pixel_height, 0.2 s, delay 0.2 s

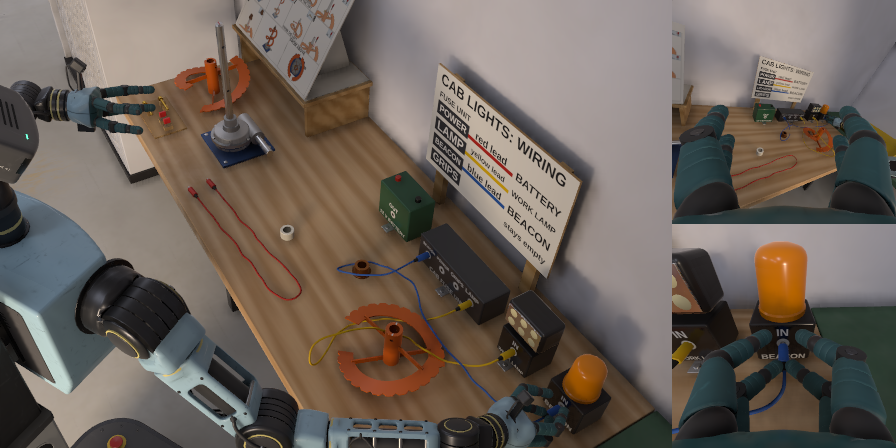R 389 1119 636, 83 31 46, 48 0 -87, 23, tips 19 -20 131, 19 19 131, -19 9 128, -19 -9 128. L -361 819 1099, 100 7 3, 5 -31 -95, 112, tips 19 66 131, 19 -66 131, -19 -66 131, -19 66 131. Base. Camera 1180, 1 72 70, 100 -1 0

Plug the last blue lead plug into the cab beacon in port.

R554406062500500500501t500501500i500500500m500484491r500516492 L141108361 B500500500
